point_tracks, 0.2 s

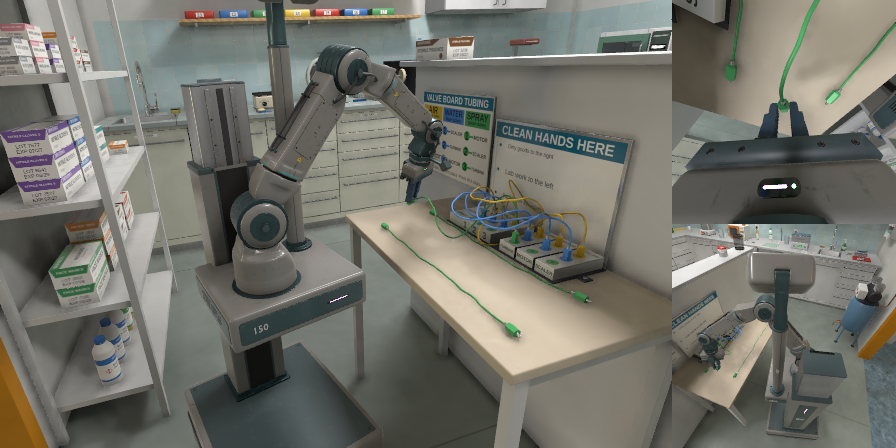R 235 -83 1259, -10 83 55, -66 36 -66, 16. Base. Camera 1193, -5 -93 -37
0: (418.4, 161.3, 1.194)
1: (413.4, 194.7, 1.271)
2: (407.2, 198.2, 1.248)
base: (0.000, 0.000, 0.000)

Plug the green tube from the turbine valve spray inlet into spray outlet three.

0: (423.0, 159.2, 1.167)
1: (422.7, 196.9, 1.224)
2: (420.1, 199.0, 1.209)
